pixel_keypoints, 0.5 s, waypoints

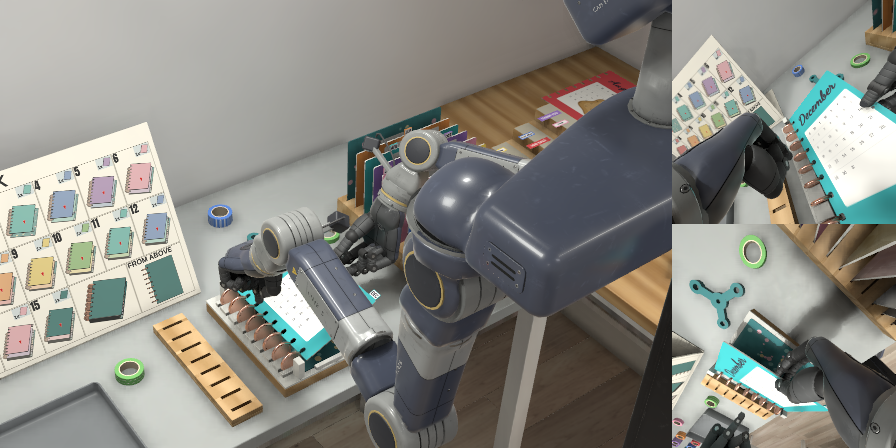R -3 66 1769, -78 59 -23, 23 60 76, 0, tips 15 42 124, 23 54 125, 6 53 125, -10 43 56, -22 42 51. L -121 114 1692, -3 78 62, 59 52 -62, 0, tips 21 -44 80, 17 -47 124, 6 -44 75, -10 -40 66, -22 -38 60. Base. Camera 2049, 3 -78 -62

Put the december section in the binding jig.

R552510504494570505497581505t501518492i498492496m499491496r500500500l500500500 L426519505t500500500i499499501m500500500r500500500l500499500 B500500500
